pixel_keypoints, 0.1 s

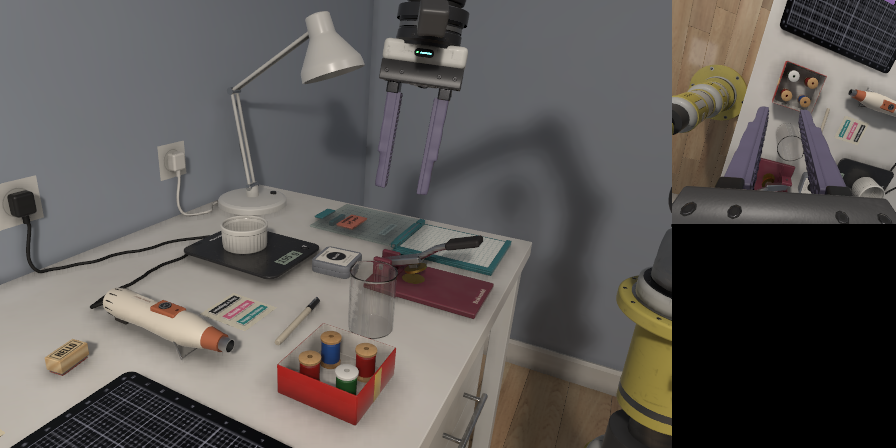R 72 -48 550, -15 96 25, -96 -20 20, 33. Camera 432, 3 -93 -37

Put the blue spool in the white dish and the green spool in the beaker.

R562332514569502526522492517
